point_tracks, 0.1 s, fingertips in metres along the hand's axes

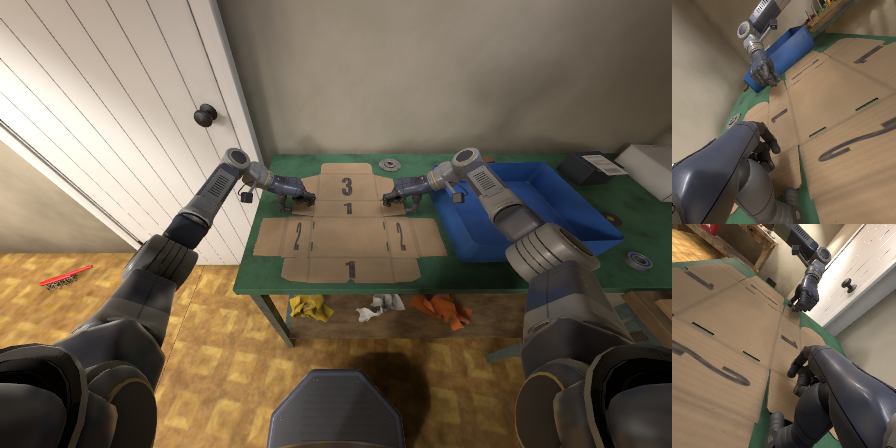R 199 -48 739, -21 60 77, -97 -23 -9, 31, tips 17 14 108, 16 78 107, 6 44 74, -10 40 66, -22 39 59. L -117 -49 741, 21 60 77, -97 23 9, 31, tips 17 -15 108, 16 -78 107, 6 -44 74, -10 -40 66, -22 -39 59. Base. Head 0 50. Camera 553, 0 -64 -77
0: (412.9, 181.4, 0.647)
1: (402.7, 210.3, 0.742)
2: (388.0, 206.7, 0.737)
3 thumb: (0.017, 0.014, 0.108)
4 index: (0.016, 0.078, 0.107)
5 middle: (0.006, 0.044, 0.074)
6 ring: (-0.010, 0.040, 0.066)
7 little: (-0.022, 0.039, 0.059)
10: (285.7, 181.0, 0.649)
11: (292.2, 209.9, 0.743)
12: (306.9, 206.2, 0.739)
13 thumb: (0.017, -0.015, 0.108)
14 index: (0.016, -0.078, 0.107)
15 middle: (0.006, -0.044, 0.074)
16 ring: (-0.010, -0.040, 0.066)
17 little: (-0.022, -0.039, 0.059)
base: (0.000, 0.000, 0.000)
head: (0.000, 0.871)

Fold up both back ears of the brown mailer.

0: (405.6, 181.1, 0.647)
1: (395.8, 210.0, 0.742)
2: (381.9, 206.5, 0.737)
3 thumb: (0.017, 0.017, 0.107)
7 little: (-0.022, 0.039, 0.060)
10: (280.0, 180.6, 0.648)
11: (287.8, 209.5, 0.743)
12: (301.7, 206.0, 0.738)
13 thumb: (0.017, -0.017, 0.107)
17 little: (-0.022, -0.039, 0.060)
base: (0.000, 0.000, -0.001)
